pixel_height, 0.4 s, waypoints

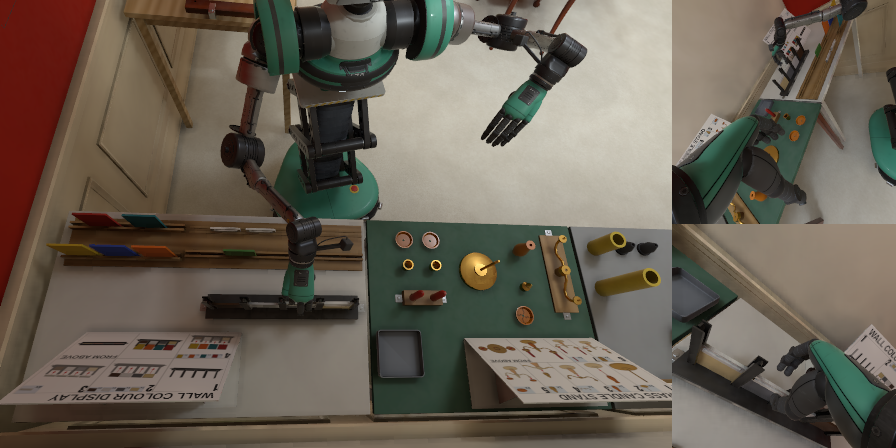R 15 958 154, -2 100 -7, -3 -7 -100, 35, tips 15 22 124, 24 71 126, 7 71 126, -10 40 63, -22 40 56. L 518 775 595, -1 100 0, 64 1 77, 90, tips 15 6 125, 21 -99 125, 4 -99 125, -12 -100 122, -28 -100 105. Base. Camera 1083, 10 93 35, 99 -10 0

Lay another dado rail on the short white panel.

R278251083504498499501t500500500i500500500m500500500r500500503l500500503 L495124308500500500501t500500500i500500500m500500500r500500500l500500500 B500500500
